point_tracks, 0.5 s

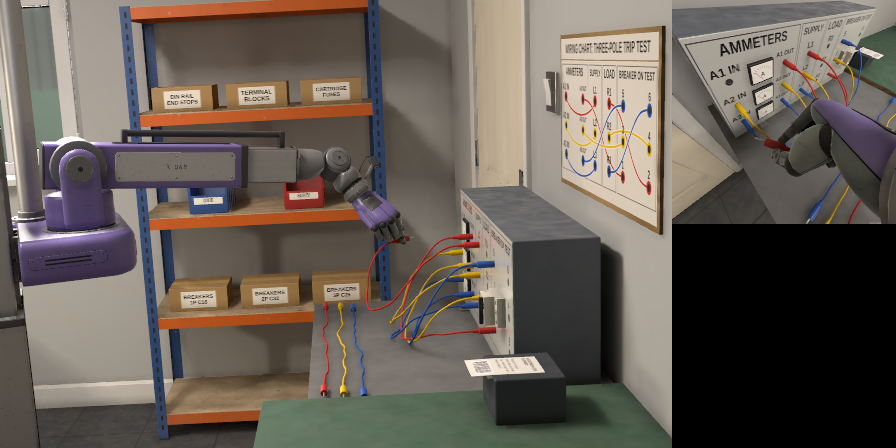R 147 34 2133, 42 76 51, 51 27 -82, 0, tips 15 37 122, 16 59 122, 7 33 70, -8 29 64, -18 31 56. Base. Camera 1391, -5 -98 -18
0: (377.7, 198.0, 2.072)
1: (395.5, 236.4, 2.141)
2: (400.3, 238.8, 2.125)
3: (0.015, 0.037, 0.122)
4: (0.016, 0.059, 0.122)
5: (0.007, 0.033, 0.070)
6: (-0.008, 0.029, 0.064)
7: (-0.018, 0.031, 0.056)
base: (0.000, 0.000, 0.000)

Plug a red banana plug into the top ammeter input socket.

0: (401.0, 182.1, 2.092)
1: (424.8, 222.4, 2.142)
2: (426.4, 225.3, 2.123)
3: (0.017, 0.050, 0.117)
4: (0.018, 0.046, 0.118)
6: (-0.008, 0.029, 0.063)
7: (-0.017, 0.031, 0.057)
